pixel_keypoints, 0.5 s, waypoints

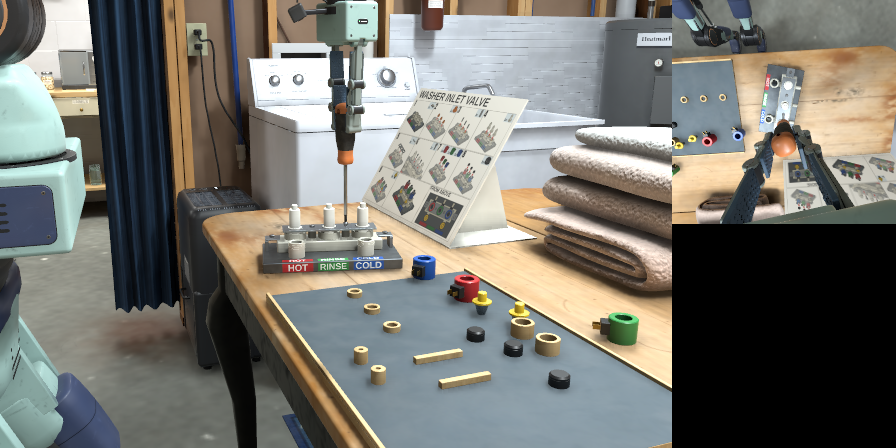R 17 -175 1110, 0 96 26, -52 -22 82, 32. Camera 1112, 0 -97 -25

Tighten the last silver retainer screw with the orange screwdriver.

R511234498509347510513345487
